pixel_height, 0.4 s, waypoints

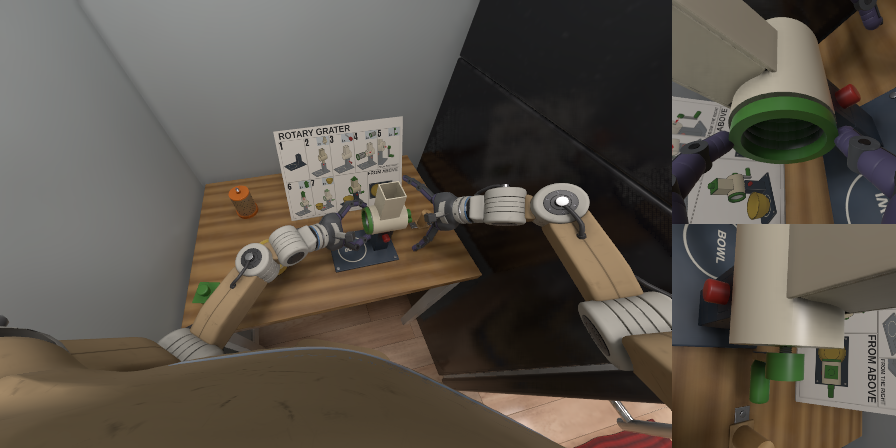R 202 502 390, -53 70 47, -16 -63 76, 126, tips 0 -97 131, 0 100 130. L 78 503 365, 77 36 53, 15 71 -69, 72, tips 0 44 146, 0 -44 147. Base. Camera 660, 0 82 58, 100 0 0

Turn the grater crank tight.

R413208174501517509500t500496495i500502498 L363221156500500500485t500484498i500522497
